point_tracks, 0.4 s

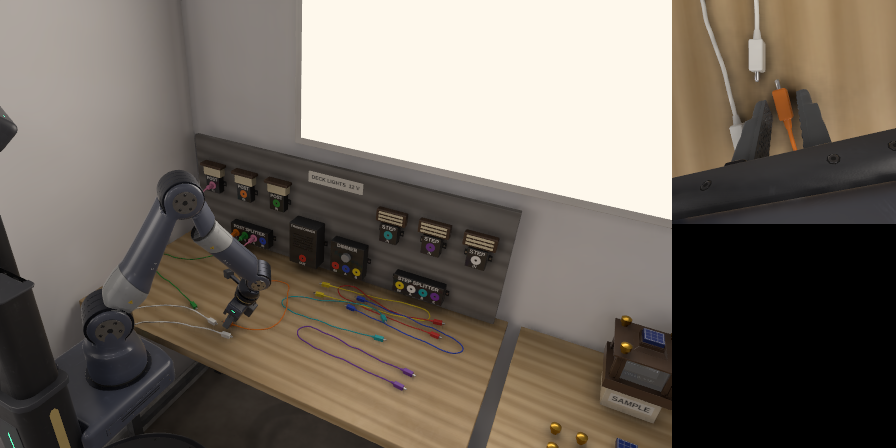R -323 294 1533, -48 68 56, 34 -45 83, 26. Base. Camera 1037, 4 -87 -49
0: (243.6, 296.3, 1.465)
1: (224.9, 324.5, 1.513)
2: (232.7, 315.2, 1.552)
base: (0.000, 0.000, 0.000)

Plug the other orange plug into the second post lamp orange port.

0: (243.6, 297.5, 1.467)
1: (227.3, 322.9, 1.526)
2: (230.7, 318.9, 1.543)
